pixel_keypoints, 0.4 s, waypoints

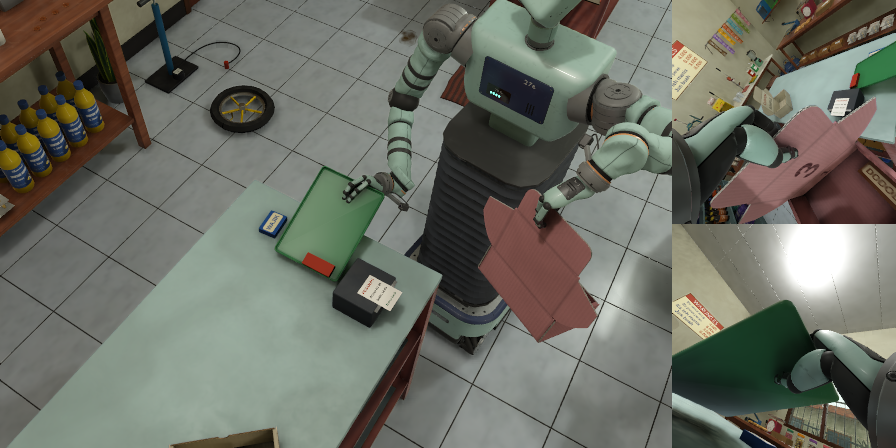R 35 -62 1648, -76 60 -25, -18 -57 -80, 0, tips 7 35 103, 16 43 105, 2 46 106. L 407 -8 1236, -10 62 78, 89 -29 34, 0, tips 14 -33 104, 18 -44 106, 4 -44 104. Base. Camera 2180, 2 -59 -80

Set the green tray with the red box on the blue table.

R545438526513478519513470519t512530483i500488494m503481488 L728431500709490500701495500t502482492i498511496m500505497 B500500500
